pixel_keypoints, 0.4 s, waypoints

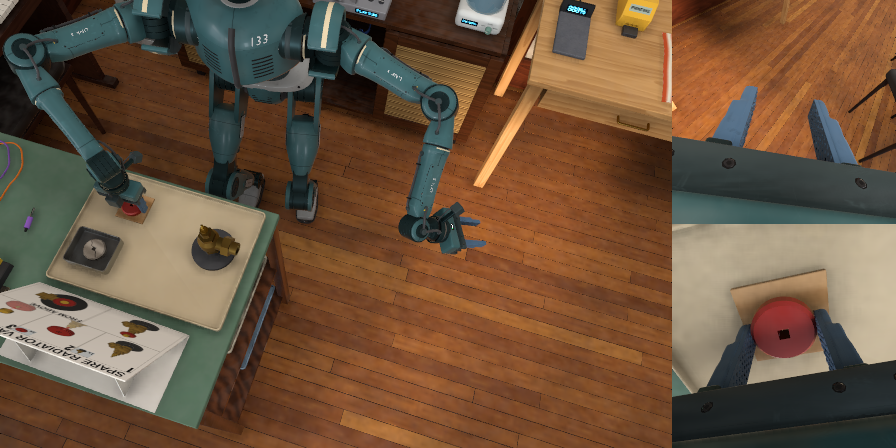R -553 -51 1422, -3 40 92, 96 26 -8, 56. L 374 25 1385, 87 7 48, 14 91 -40, 50. Base. Camera 2121, 3 -40 -91

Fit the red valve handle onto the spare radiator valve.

R282431461285458464309468465 L604508500 B500500500
